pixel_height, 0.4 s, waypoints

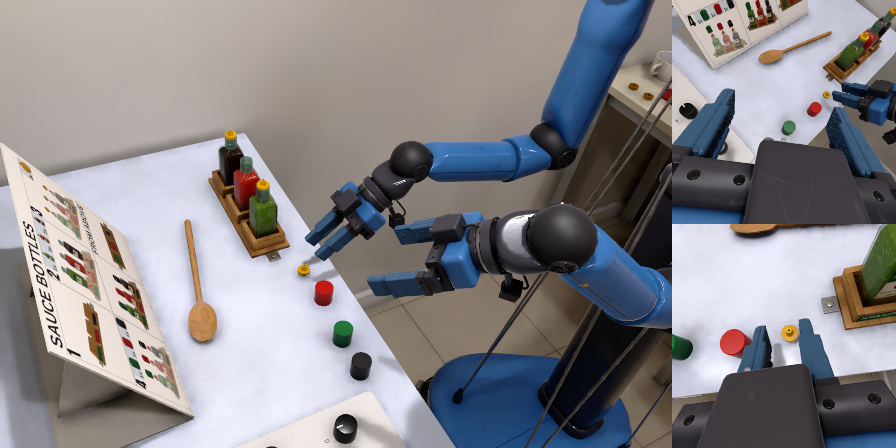R 37 813 794, -69 63 -36, -46 0 89, 30. L 128 603 572, -75 57 33, 40 0 92, 94. Base. Camera 876, 6 69 72, 100 -8 0

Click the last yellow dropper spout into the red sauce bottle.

R303261028 L392258273 B500500500
